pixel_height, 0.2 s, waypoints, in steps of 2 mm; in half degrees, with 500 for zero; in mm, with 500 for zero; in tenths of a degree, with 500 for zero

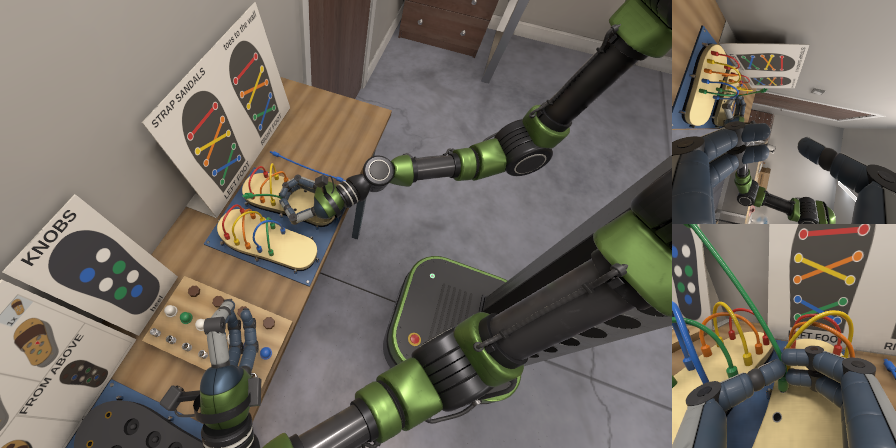R -111 706 463, -98 17 12, 10 -10 99, 0, tips 0 -7 130, 12 6 131, -12 8 131. L -131 500 146, -8 7 99, -10 -99 6, 26, tips 0 22 129, 12 -21 131, -12 -21 131. Base. Camera 1586, 3 87 49, 100 -3 0

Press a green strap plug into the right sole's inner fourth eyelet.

R280201435500500499500t500506495i500493496m500494497 L232304543500500500501t500501500i500500500m500500500 B500500500
